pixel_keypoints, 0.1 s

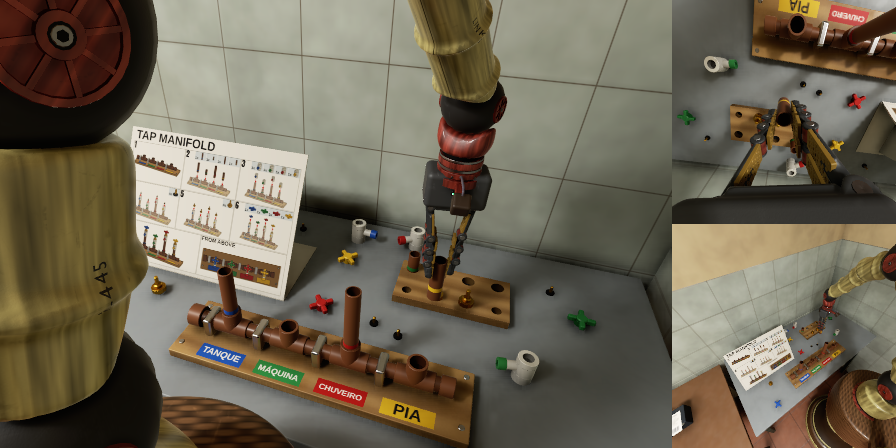R 177 65 735, -2 82 57, -99 -9 9, 22. Base. Camera 638, 2 -82 -57

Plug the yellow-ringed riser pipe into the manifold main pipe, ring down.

R610486424604582431592579428 B500500500
